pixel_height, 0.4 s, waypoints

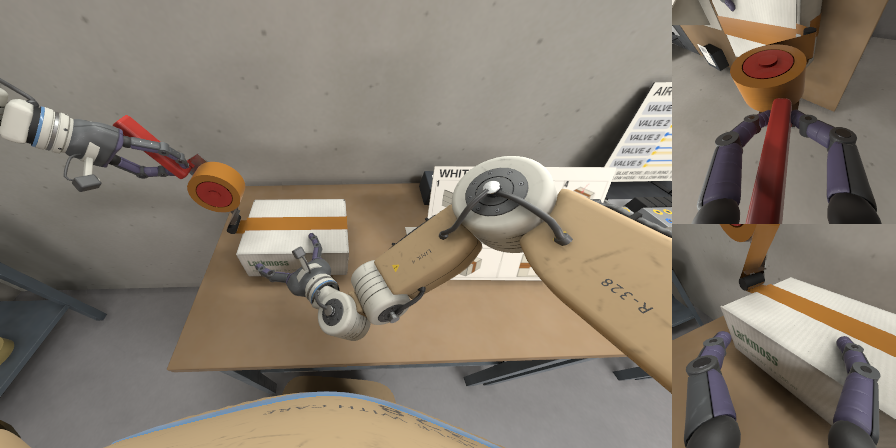R -115 448 310, -56 33 76, 80 -5 60, 126, tips 0 -71 146, 0 72 146. L -332 271 398, 52 71 47, -81 58 2, 15, tips 0 13 144, 0 -18 147. Base. Head 4 48. Camera 563, 0 75 67, 100 0 0

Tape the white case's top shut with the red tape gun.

R288254104496500503499t500500500i500499500 L164181254501500462485t500470483i500548467 B500500500
